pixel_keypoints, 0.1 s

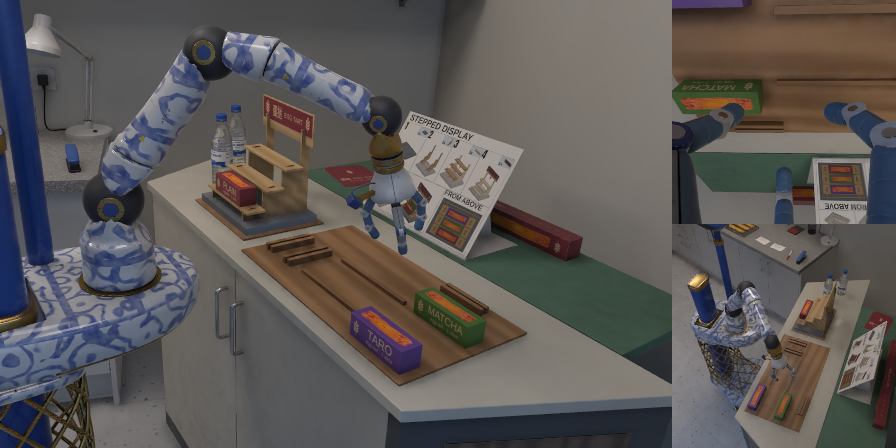R 124 21 1261, 17 85 50, -7 -49 87, 84, tips 0 -49 146, 43 25 147, -43 25 146. Base. Camera 675, 6 -92 -39

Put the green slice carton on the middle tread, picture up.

R575460476586564474575520480t500500500i500500499m500500500 B500500500
